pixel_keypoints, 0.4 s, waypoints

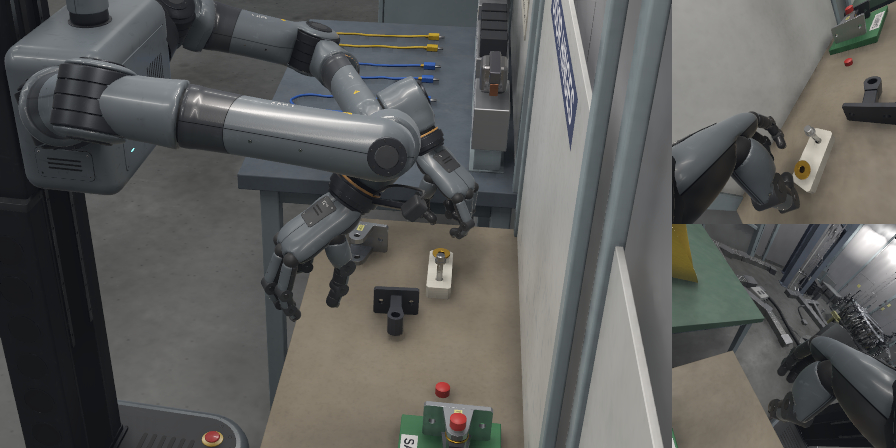R -29 95 1199, 1 85 53, -94 18 -28, 36, tips 17 21 123, 26 73 124, 6 73 125, -13 40 67. L 182 9 1625, 1 85 53, -75 -35 56, 21, tips 17 -21 107, 26 -72 109, 6 -44 75, -13 -40 67. Base. Camera 946, 0 -85 -53

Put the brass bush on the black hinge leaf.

R472516495498640488449637504t500499501i500501501m500500500r500500500 L610440512595525511617540510t500501500i500500499m500500500r500500500 B500500500
